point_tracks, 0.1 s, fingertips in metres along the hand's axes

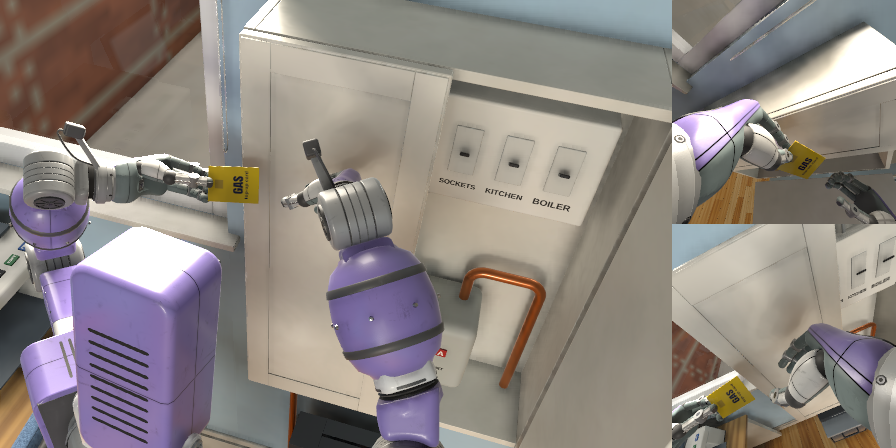R -48 -39 922, -68 10 72, 66 -32 67, 34, tips 15 23 125, 21 71 125, 4 71 125, -12 72 122. L -198 -65 992, 96 22 -15, -22 31 -93, 0, tips 15 -44 123, 20 -54 125, 1 -51 125, -12 -46 120. Camera 1031, 7 -75 -66
0: (361.8, 182.9, 0.836)
1: (287.9, 200.9, 0.904)
2: (314.3, 189.8, 0.940)
3 thumb: (0.015, 0.023, 0.125)
4 index: (0.021, 0.071, 0.125)
5 middle: (0.004, 0.071, 0.125)
6 ring: (-0.012, 0.072, 0.122)
10: (133.2, 164.0, 1.011)
11: (202.5, 182.0, 0.983)
12: (207.8, 178.8, 1.002)
13 thumb: (0.015, -0.044, 0.123)
14 index: (0.020, -0.054, 0.125)
15 middle: (0.001, -0.051, 0.125)
16 ring: (-0.012, -0.046, 0.120)

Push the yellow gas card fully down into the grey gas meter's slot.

0: (359.7, 180.8, 0.838)
1: (284.6, 195.8, 0.905)
2: (310.5, 184.8, 0.941)
4 index: (0.021, 0.072, 0.126)
5 middle: (0.004, 0.071, 0.126)
6 ring: (-0.012, 0.071, 0.122)
10: (144.0, 155.3, 0.983)
11: (215.6, 179.8, 0.962)
12: (220.6, 176.0, 0.980)
13 thumb: (0.018, -0.078, 0.103)
14 index: (0.020, -0.033, 0.115)
15 middle: (0.005, -0.037, 0.117)
